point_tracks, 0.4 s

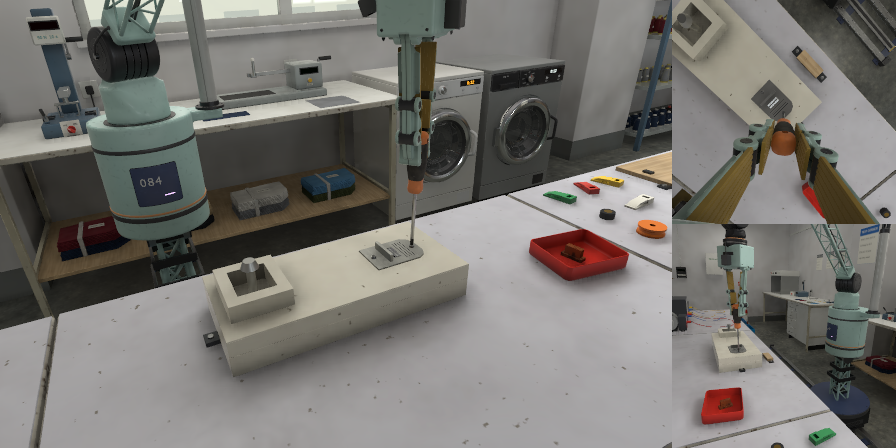R 124 -123 708, 5 89 45, 47 -42 78, 31. Camera 461, -5 -89 -45
0: (416.6, 64.5, 0.654)
1: (408.4, 149.3, 0.688)
2: (419.3, 140.2, 0.728)

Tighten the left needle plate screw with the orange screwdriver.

0: (416.6, 62.4, 0.652)
1: (414.2, 144.7, 0.698)
2: (413.9, 141.0, 0.715)
